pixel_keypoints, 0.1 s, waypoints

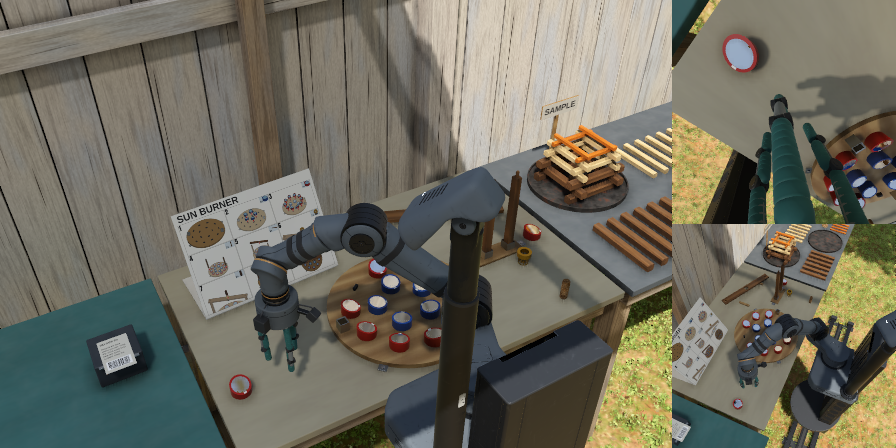R -126 322 1750, 5 79 61, -45 -53 72, 64. Base. Camera 1409, -4 -79 -62

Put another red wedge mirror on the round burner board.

R405663491418731491404696491 B500500500
